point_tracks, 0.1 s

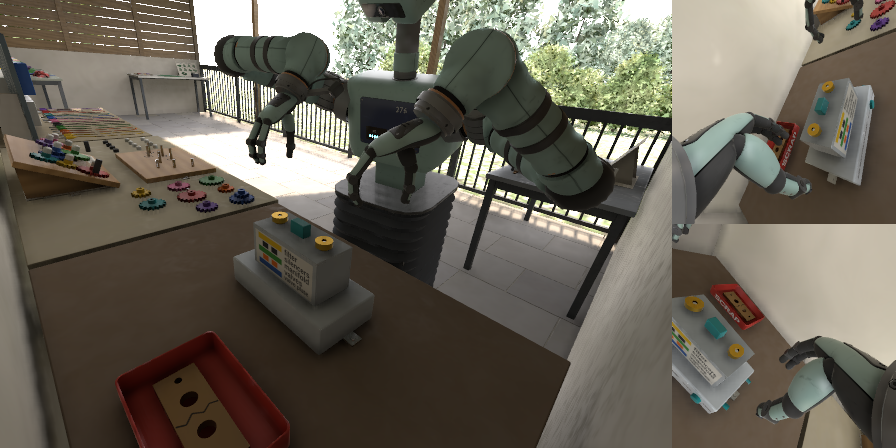R -118 -133 617, -7 90 44, -64 30 -71, 59, tips 13 3 104, 20 75 105, 5 75 105. L 66 -39 455, -8 89 44, 98 -3 22, 60, tips 13 -3 104, 20 -75 105, 5 -76 105. Base. Camera 1185, 7 -89 -44
0: (273.2, 87.4, 0.564)
1: (289.5, 151.6, 0.645)
2: (257.6, 157.6, 0.589)
3: (0.013, 0.003, 0.104)
4: (0.020, 0.075, 0.105)
5: (0.005, 0.075, 0.105)
10: (394.3, 107.4, 0.402)
11: (406.8, 195.5, 0.464)
12: (354.3, 196.0, 0.447)
13: (0.013, -0.003, 0.104)
14: (0.020, -0.075, 0.105)
15: (0.005, -0.076, 0.105)
base: (0.000, 0.000, 0.000)

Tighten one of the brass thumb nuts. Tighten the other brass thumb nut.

done
